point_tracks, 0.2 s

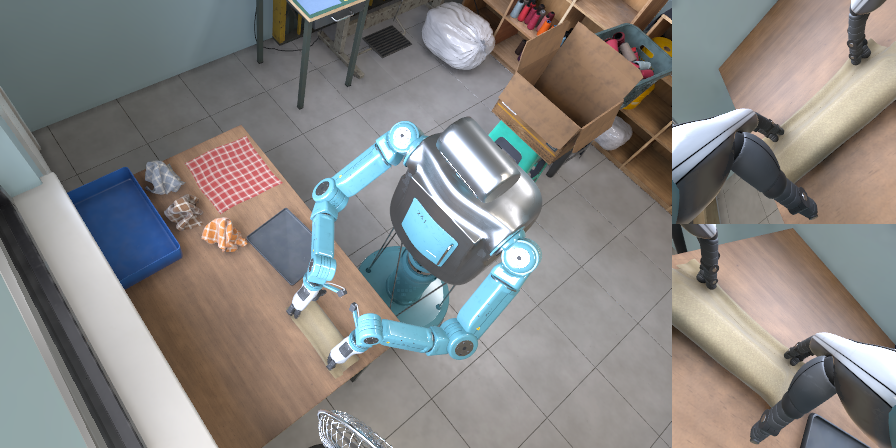R -86 258 1540, 14 29 95, -79 61 -8, 96, tips 15 -12 123, 21 106 124, 4 104 125. L 29 398 1480, 14 29 95, 79 -61 7, 96, tips 15 12 123, 21 -106 124, 4 -104 126. Base. Camera 1505, 13 -48 -87
0: (300.9, 297.2, 1.426)
1: (322.5, 291.3, 1.544)
2: (294.3, 313.7, 1.535)
3: (0.015, -0.012, 0.123)
4: (0.021, 0.106, 0.124)
5: (0.004, 0.104, 0.125)
10: (339.4, 349.0, 1.367)
11: (358.9, 338.8, 1.484)
12: (329.7, 362.3, 1.476)
13: (0.015, 0.012, 0.123)
14: (0.021, -0.106, 0.124)
15: (0.004, -0.104, 0.126)
base: (0.000, 0.000, 0.000)

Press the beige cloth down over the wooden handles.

0: (299.2, 298.5, 1.427)
1: (321.1, 292.3, 1.544)
2: (293.0, 314.7, 1.536)
4: (0.021, 0.106, 0.125)
5: (0.004, 0.110, 0.125)
10: (337.7, 350.6, 1.367)
11: (357.6, 340.1, 1.484)
12: (328.4, 363.6, 1.477)
13: (0.016, 0.012, 0.123)
15: (0.003, -0.111, 0.125)
